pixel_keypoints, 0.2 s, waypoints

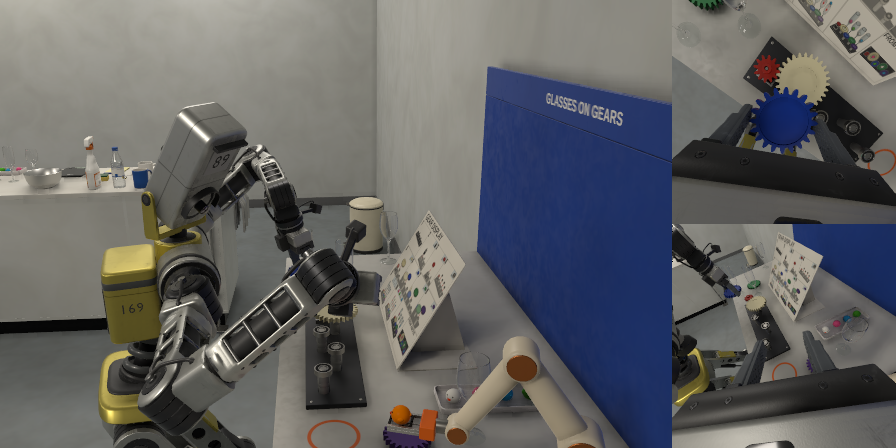R 33 117 1017, 23 22 95, 97 6 -25, 52. L -79 115 1516, 25 88 42, 47 27 -84, 85. Base. Camera 769, -2 -95 -31

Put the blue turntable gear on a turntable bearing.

R502588500497599500538604500 L454527474477599480458580473 B500500500
